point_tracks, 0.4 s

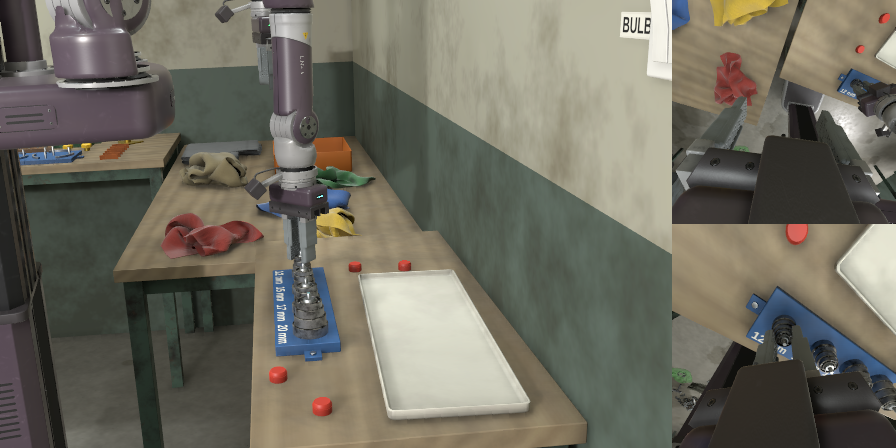R -61 51 1316, 4 96 28, 78 15 -61, 22. L -128 -283 1492, 4 96 28, 27 26 -93, 94. Base. Camera 473, -4 -96 -28
0: (296.7, 185.0, 1.283)
1: (291.3, 249.9, 1.329)
2: (309.5, 254.1, 1.303)
10: (266.4, 16.9, 1.457)
11: (276.1, 82.4, 1.439)
12: (265.1, 77.4, 1.544)
base: (0.000, 0.000, 0.000)

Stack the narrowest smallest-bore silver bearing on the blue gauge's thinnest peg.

0: (296.7, 184.8, 1.283)
1: (289.2, 249.3, 1.332)
2: (311.7, 254.4, 1.300)
10: (266.3, 16.9, 1.457)
11: (276.0, 82.5, 1.439)
12: (265.0, 77.3, 1.544)
